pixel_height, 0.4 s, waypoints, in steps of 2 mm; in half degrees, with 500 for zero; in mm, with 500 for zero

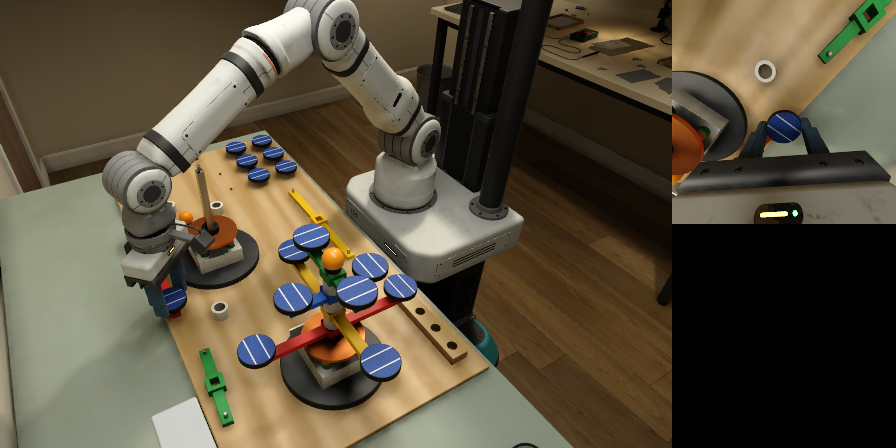R -266 608 568, 0 100 0, -26 0 -97, 47. Camera 1508, 0 63 78, 100 0 0

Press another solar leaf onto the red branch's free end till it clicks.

R172303442500500500491
